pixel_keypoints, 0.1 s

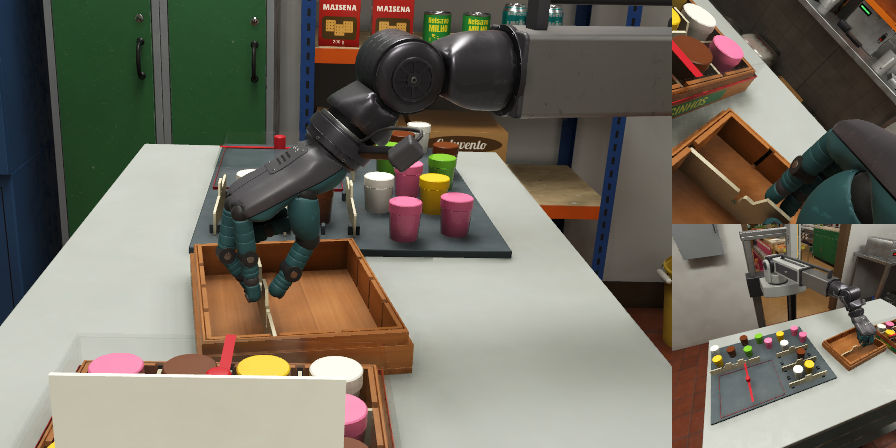R -65 56 776, -9 94 34, -97 0 -26, 8, tips 15 37 121, 24 60 122, 7 59 123, -8 29 66, -18 31 57. Base. Camera 1240, 3 -94 -33

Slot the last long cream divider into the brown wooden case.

R437403500447588501411589499t500497500i500502500m500503500r500502509l500500507 B500500500
